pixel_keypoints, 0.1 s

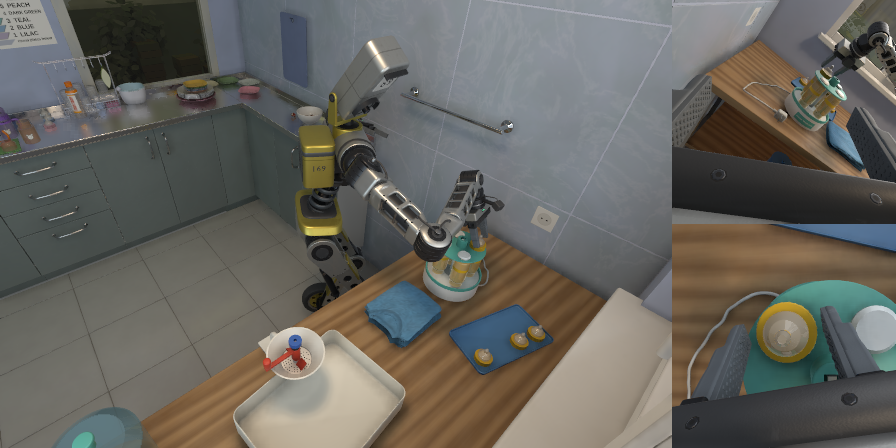R 478 49 1194, 29 89 36, -65 46 -61, 58. L 192 -401 1612, 74 49 -46, -58 11 -81, 110. Base. Camera 988, 3 -78 -62

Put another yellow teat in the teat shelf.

R642462472652504474644521472 L521350500 B500500500
